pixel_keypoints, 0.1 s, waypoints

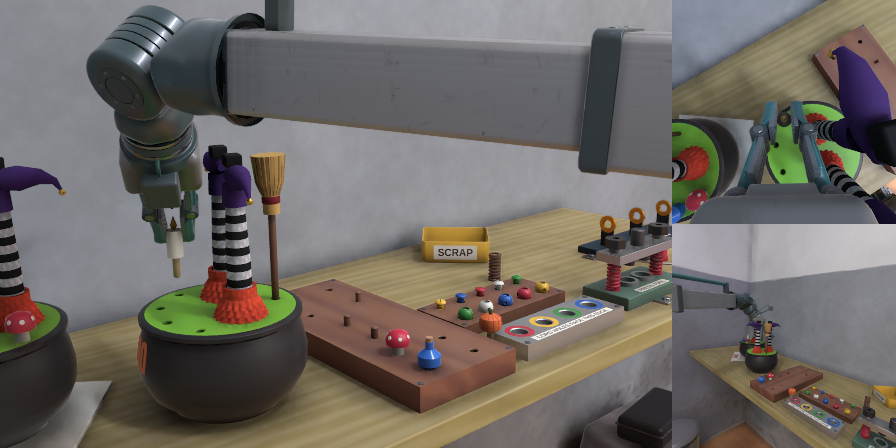R -171 1 808, -7 58 81, 99 -6 13, 15. Camera 1152, -3 -97 -24

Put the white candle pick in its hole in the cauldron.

R327404505330515505349513503
